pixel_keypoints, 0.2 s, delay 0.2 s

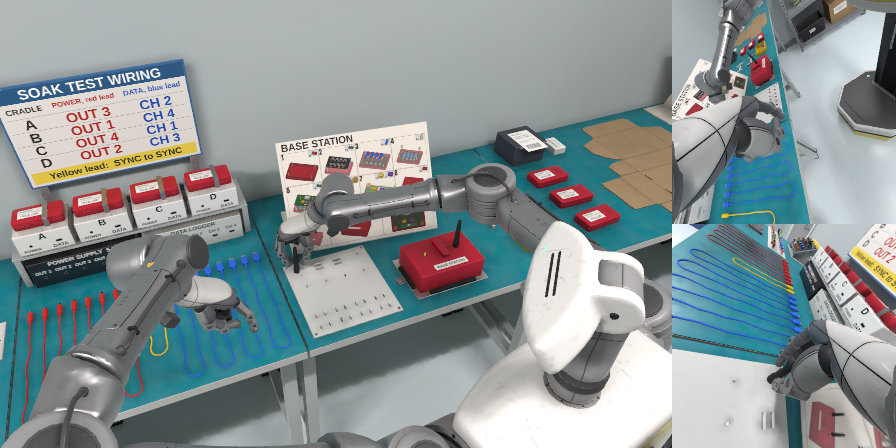R -103 92 1366, 1 77 64, -100 -3 5, 19, tips 16 33 135, 25 68 135, 7 69 136, -11 44 71. L -214 203 954, -11 81 58, -80 28 -53, 0, tips 27 -85 102, 31 -119 131, 6 -44 70, -11 -41 63. Base. Camera 998, -1 -76 -65

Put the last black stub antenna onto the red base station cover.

R457510511466562511454562511t500500500m500500500r500500500 L379594500375670500385664500t500500500i500500500m501500499r500501501 B500500500
